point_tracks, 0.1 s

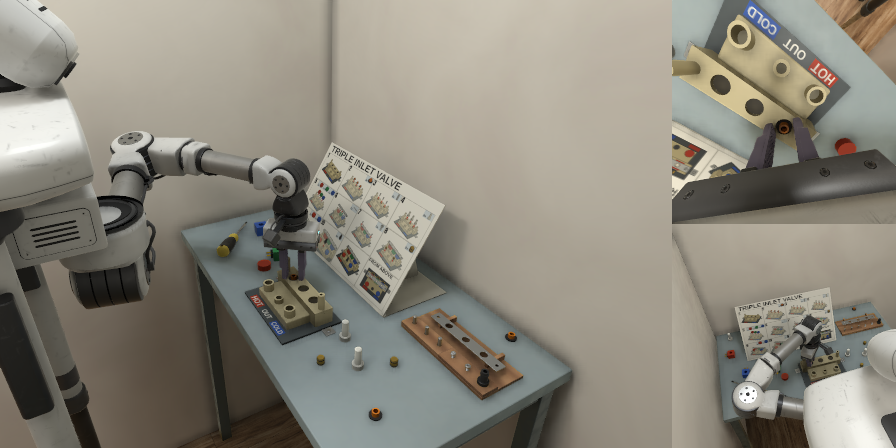R -93 107 1064, -1 88 47, -99 -8 14, 26. Base. Camera 646, 1 -88 -47
0: (290.5, 223.6, 1.008)
1: (302.7, 273.2, 1.061)
2: (282.3, 271.1, 1.068)
base: (0.000, 0.000, 0.000)

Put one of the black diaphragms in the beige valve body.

0: (290.4, 221.5, 1.006)
1: (302.6, 271.2, 1.059)
2: (282.2, 269.2, 1.065)
